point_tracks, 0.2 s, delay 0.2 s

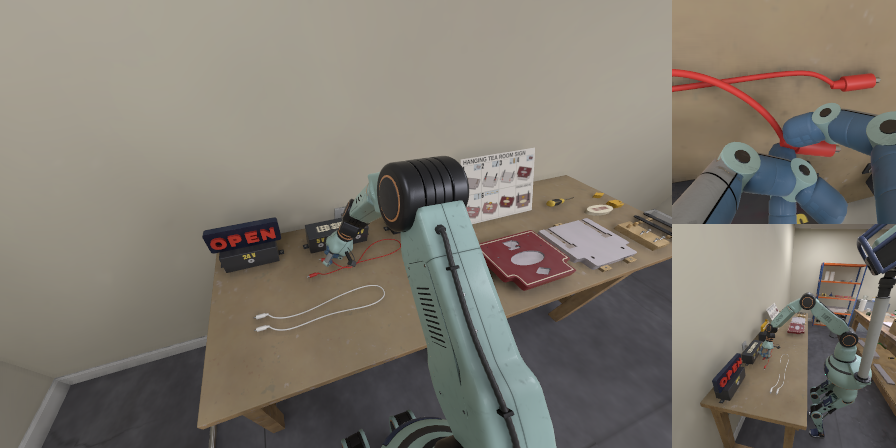R -22 138 842, -34 67 66, -94 -31 -17, 15, tips 0 27 99, 12 1 132, -7 3 130. Base. Camera 709, 0 -74 -67
0: (340.6, 239.8, 0.763)
1: (333.5, 261.0, 0.845)
2: (324.8, 258.3, 0.839)
3: (0.000, 0.027, 0.099)
4: (0.012, 0.001, 0.132)
5: (-0.007, 0.003, 0.130)
base: (0.000, 0.000, 0.000)

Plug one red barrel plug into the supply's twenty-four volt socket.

0: (349.2, 241.0, 0.760)
1: (340.3, 259.8, 0.847)
2: (335.5, 257.1, 0.848)
4: (0.009, 0.001, 0.130)
5: (-0.004, 0.003, 0.128)
